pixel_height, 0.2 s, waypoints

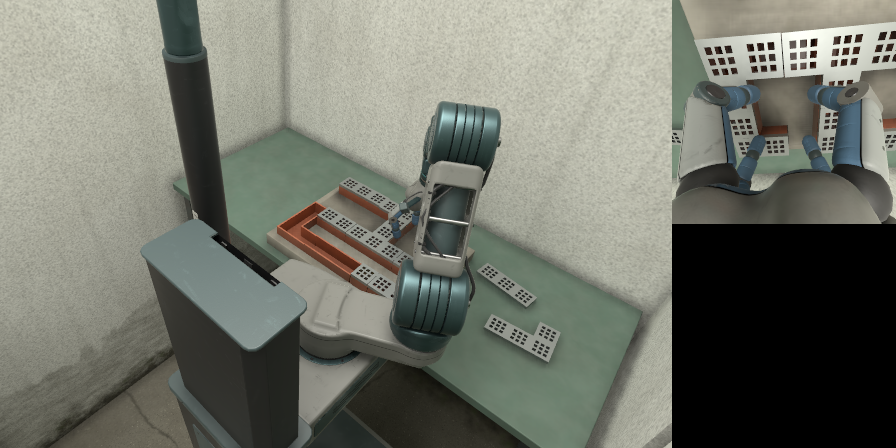R 256 760 844, 0 100 0, 0 0 100, 88, tips 0 -54 157, 53 0 157, 0 53 157, -53 0 157. Base. Camera 857, 4 66 75, 100 -6 0

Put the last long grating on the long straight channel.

R442239096500502499501t500500500i500500500m500500500r500500500 B500500500
